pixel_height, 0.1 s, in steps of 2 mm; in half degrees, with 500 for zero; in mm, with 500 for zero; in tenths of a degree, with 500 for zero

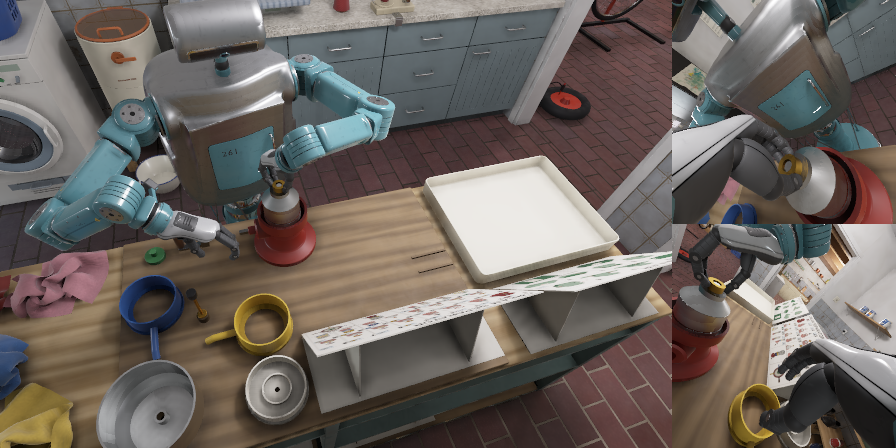R -232 712 469, 17 99 -1, 98 -17 -7, 58, tips 15 11 124, 24 83 125, 6 84 126. L -113 711 675, 0 100 0, 77 0 -64, 26, tips 16 -27 124, 24 -68 125, 6 -68 125. Base. Camera 1767, 3 79 61, 100 -4 0

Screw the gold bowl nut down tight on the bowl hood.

R215251527500500500501t500500500i500500500m500500500 L278184528500500500486t500497500i500501500m500501500 B500500500
